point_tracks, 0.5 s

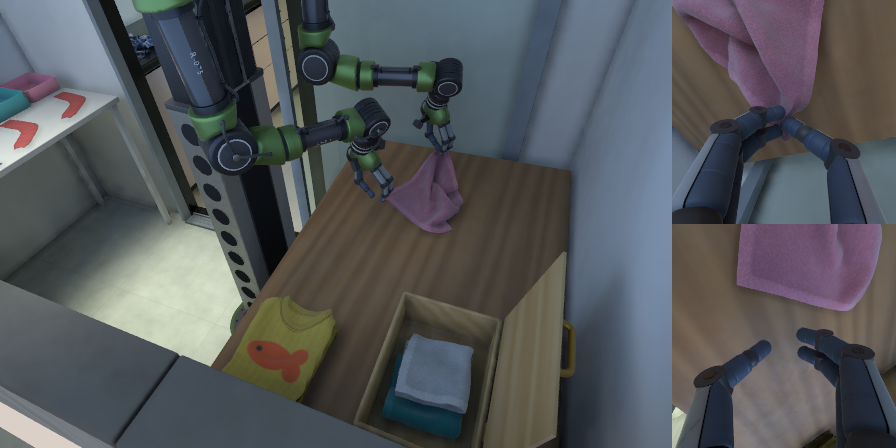R 115 -84 1144, 37 78 51, 71 12 -70, 28, tips 0 -23 145, 12 22 146, -12 22 146. L 317 -228 1252, 27 79 55, -51 -37 78, 0, tips 0 7 142, 12 -7 144, -12 -7 144. Base. Camera 813, -7 -72 -69
0: (361.9, 155.3, 1.083)
1: (369.9, 192.2, 1.160)
2: (383.3, 193.3, 1.127)
3: (0.000, -0.023, 0.145)
4: (0.012, 0.022, 0.146)
5: (-0.012, 0.022, 0.146)
10: (434.1, 110.2, 1.187)
11: (437.3, 146.9, 1.260)
12: (442.0, 148.3, 1.245)
13: (0.000, 0.007, 0.142)
14: (0.012, -0.007, 0.144)
15: (-0.012, -0.007, 0.144)
base: (0.000, 0.000, 0.000)

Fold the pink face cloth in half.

0: (377.6, 149.9, 1.107)
1: (378.8, 184.7, 1.194)
2: (390.8, 189.1, 1.162)
4: (0.012, 0.021, 0.147)
5: (-0.012, 0.022, 0.147)
10: (434.0, 110.2, 1.187)
11: (437.2, 146.9, 1.260)
12: (441.9, 148.3, 1.244)
13: (0.000, -0.010, 0.133)
14: (0.012, 0.006, 0.138)
15: (-0.012, 0.007, 0.138)
